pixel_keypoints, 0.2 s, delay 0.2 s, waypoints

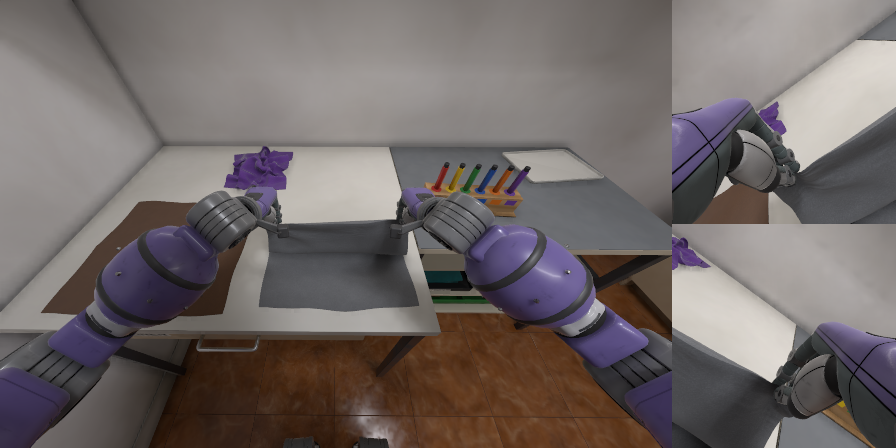R 164 -8 546, 1 45 89, 1 -89 45, 0, tips 16 47 121, 22 57 125, 4 54 124, -12 50 122. L -149 -11 548, 0 44 90, -1 90 -44, 0, tips 14 -39 125, 24 -48 125, 6 -50 125, -10 -43 56. Base. Head 0 49. Camera 1328, 0 -66 -75

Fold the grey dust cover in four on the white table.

R575418580562473557561463559t506534478i497473486m501488494r500502500 L430417579441472557443462558t508452469i493520488m497521485r500500500 B500500500 E504500
